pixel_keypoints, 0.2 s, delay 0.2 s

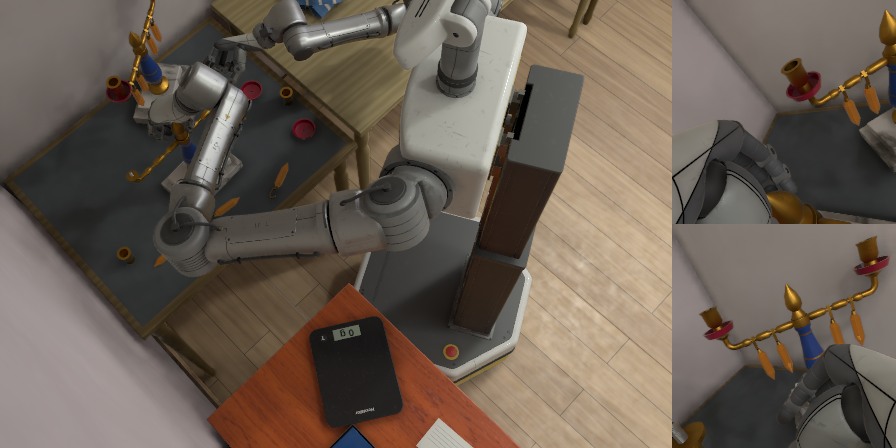R -289 -349 1795, -37 90 25, -88 -42 23, 16, tips 15 28 134, 16 73 136, 7 47 80, -11 43 71. L -363 -222 1674, 8 36 93, 100 1 -9, 29, tips 15 -28 134, 25 -73 135, 6 -73 135, -11 -75 131. Base. Camera 1702, -7 -38 -92

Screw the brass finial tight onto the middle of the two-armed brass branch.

R399219500388291500378285500t500499500i500500500m499500500r500500500 L328314500352355500333355500t500496500i500500500m500500500r500505500 B500500500
